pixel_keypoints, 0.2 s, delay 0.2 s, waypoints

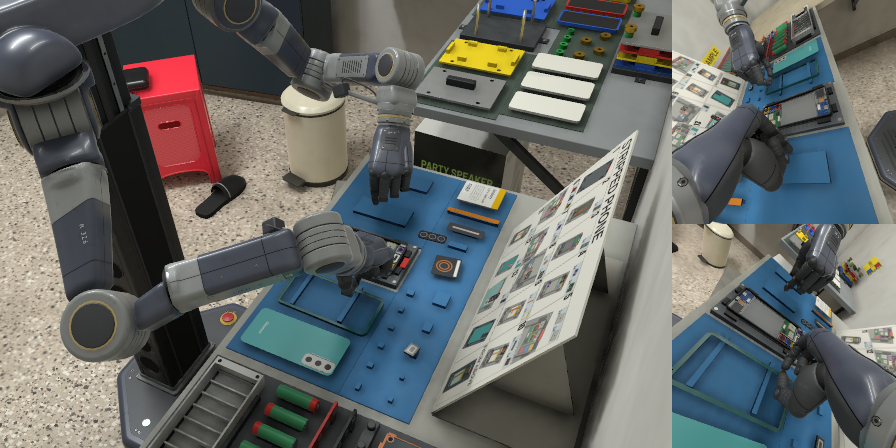R 36 99 1068, 6 72 69, 48 -62 62, 0, tips 18 35 106, 19 56 108, 7 44 67, -10 41 60, -21 40 54. L 76 -47 1210, -4 77 64, 12 -63 77, 0, tips 21 -44 80, 17 -48 124, 6 -43 74, -10 -40 66, -22 -39 60. Base. Camera 834, -5 -74 -67

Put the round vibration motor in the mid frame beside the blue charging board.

R494455568495537563502526563t501503498i500498499m500500500r500499500l500500500 L545377504539453505538462505t500500499i500500500m500500500r500500500l500500500 B499500500
